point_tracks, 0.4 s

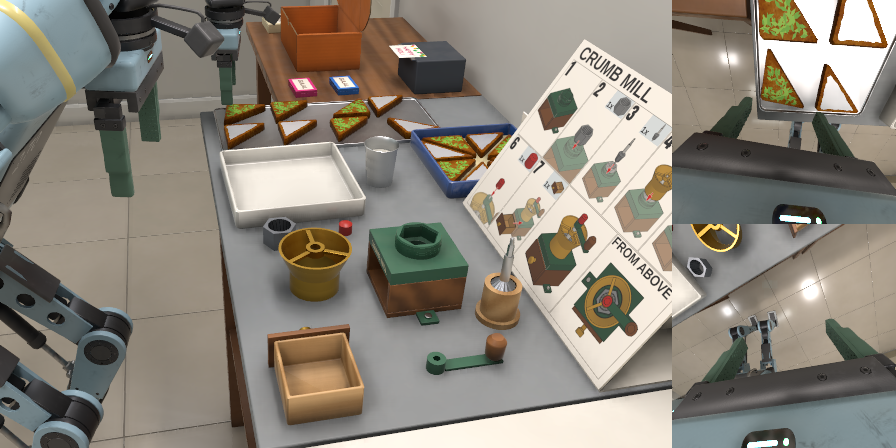R -205 -71 734, -4 84 54, -1 54 -84, 110. L -201 -255 1332, -3 84 54, 6 54 -84, 85. Base. Camera 580, 4 -84 -54
0: (121.6, 40.9, 0.669)
1: (150.4, 127.4, 0.789)
2: (119.6, 185.9, 0.679)
10: (224.5, 23.6, 1.267)
11: (225.8, 98.2, 1.288)
12: (229.4, 76.6, 1.376)
base: (0.000, 0.000, 0.000)

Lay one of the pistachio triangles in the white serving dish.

0: (121.6, 40.4, 0.669)
1: (150.4, 127.3, 0.789)
2: (119.4, 185.4, 0.679)
10: (225.2, 29.4, 1.274)
11: (226.5, 103.5, 1.295)
12: (230.0, 81.7, 1.383)
